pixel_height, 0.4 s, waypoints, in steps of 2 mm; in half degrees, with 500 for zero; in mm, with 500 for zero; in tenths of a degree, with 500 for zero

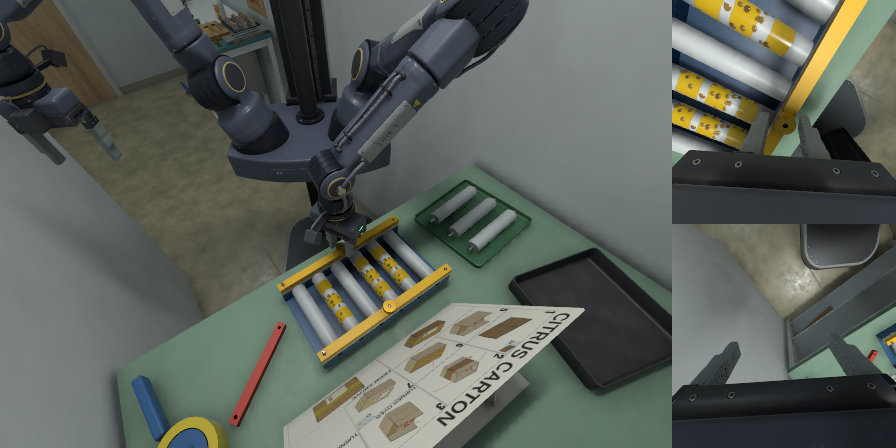R -522 325 473, 0 100 0, 100 0 -1, 110. L -42 575 396, 0 100 0, -83 0 56, 35. Base. Camera 1454, -7 78 63, 100 9 0

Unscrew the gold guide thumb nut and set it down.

R084154565500500500500 L341246440500499500465 B500500500
